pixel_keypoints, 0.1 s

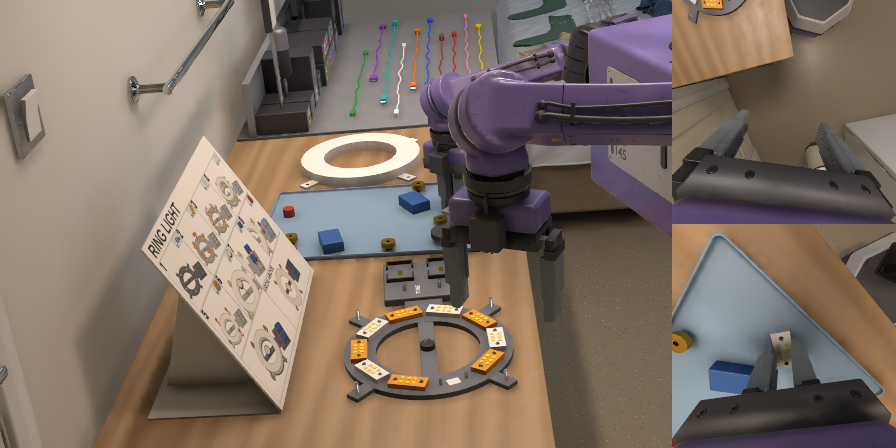R 221 -36 2079, 12 90 41, 71 21 -67, 23. L 180 80 1195, 11 90 41, 87 11 -48, 94. Base. Camera 868, -12 -90 -41

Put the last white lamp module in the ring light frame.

R609364495606451494622457496 L661458500 B500500500
